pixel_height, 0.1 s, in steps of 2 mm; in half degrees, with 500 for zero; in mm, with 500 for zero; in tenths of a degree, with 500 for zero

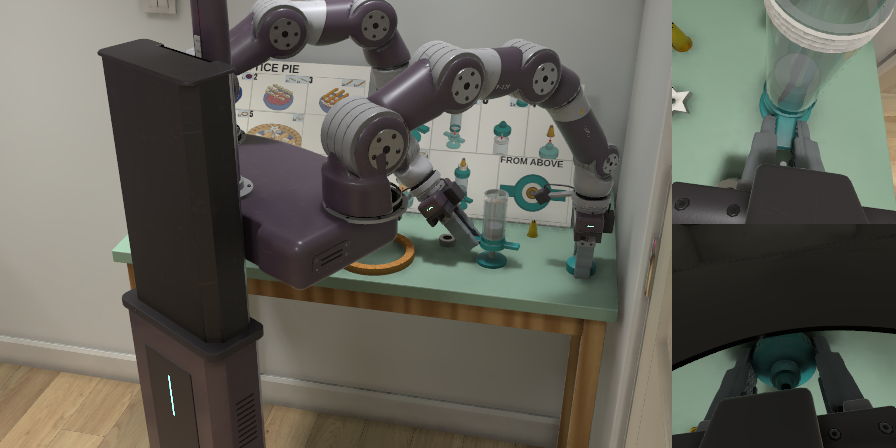R 453 866 1447, -1 100 0, -21 0 -98, 54. L 248 838 1502, 63 74 -25, -37 0 -93, 17. Base. Camera 1679, -1 47 88, 100 2 0

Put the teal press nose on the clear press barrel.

R581257413500500500495 L470239420500500500483 B500500500
